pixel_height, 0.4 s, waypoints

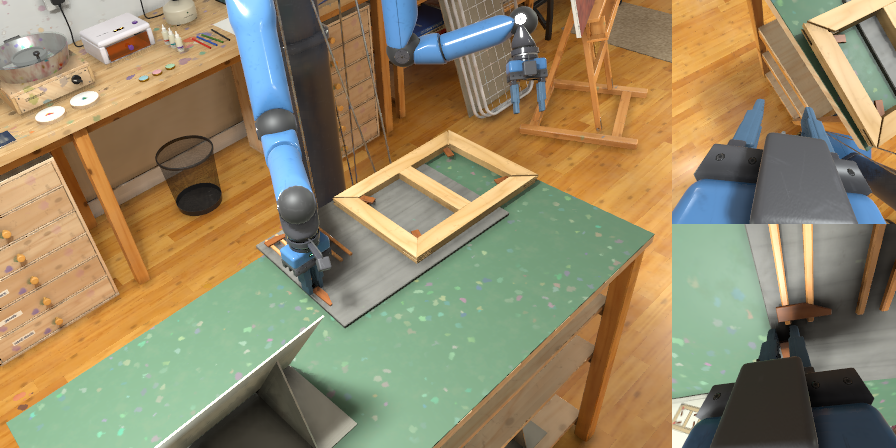R -165 1006 971, 0 100 0, 77 0 64, 18. L 403 933 1475, 0 79 -61, -100 0 0, 55. Base. Camera 1028, -7 65 75, 99 11 0

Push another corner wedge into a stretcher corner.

R311277038500498500490 L528107095 B500500500
